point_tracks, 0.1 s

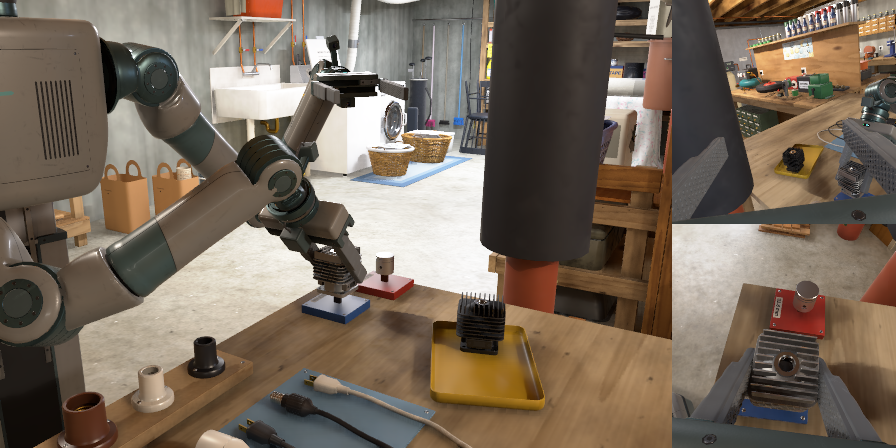R 7 73 1000, 36 56 74, 84 14 -52, 60. L 65 -246 1182, 31 33 -89, -95 10 -30, 128. Camera 1298, 0 -96 -28
0: (310.2, 227.0, 0.910)
1: (318.8, 264.1, 1.020)
2: (360.7, 273.1, 0.979)
10: (348.0, 85.5, 1.289)
11: (332.1, 95.6, 1.160)
12: (404.5, 92.3, 1.204)

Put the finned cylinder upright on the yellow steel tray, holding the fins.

0: (309.8, 197.6, 0.897)
1: (321.4, 239.0, 1.004)
2: (358.4, 246.1, 0.967)
10: (348.1, 85.4, 1.289)
11: (332.2, 95.4, 1.160)
12: (404.6, 92.0, 1.204)
